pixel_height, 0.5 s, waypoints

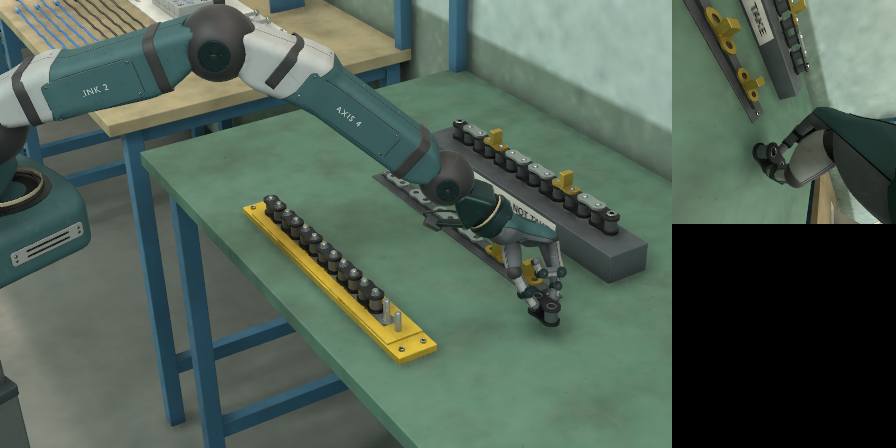R 256 898 1324, 23 89 -40, 87 0 50, 12, tips 15 26 124, 15 63 126, 6 44 67. Base. Camera 950, -2 50 87, 100 5 0

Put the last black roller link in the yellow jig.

R502288068500500500488t500509498i501491498m500501496 B500500500
